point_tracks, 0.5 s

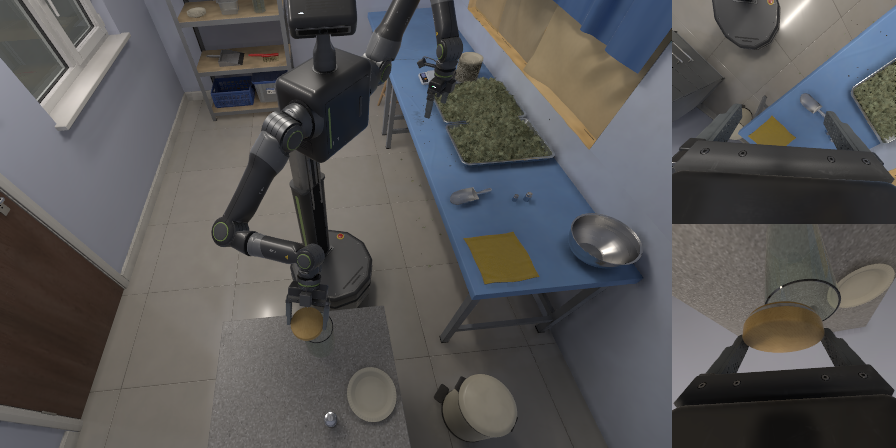R -87 295 967, -7 96 27, 99 10 -11, 98. L 375 -440 1214, 3 60 80, 64 -63 44, 110. Camera 1153, -4 -60 -80
0: (307.7, 284.9, 0.935)
1: (286.9, 318.8, 0.974)
2: (325.4, 324.0, 0.961)
10: (442.3, 75.1, 1.118)
11: (443.4, 98.1, 1.243)
12: (426.1, 114.3, 1.185)

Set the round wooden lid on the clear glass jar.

0: (317.0, 283.8, 0.937)
1: (297.8, 318.3, 0.974)
2: (333.3, 322.5, 0.962)
10: (442.2, 75.0, 1.118)
11: (443.3, 98.1, 1.243)
12: (425.9, 114.2, 1.185)
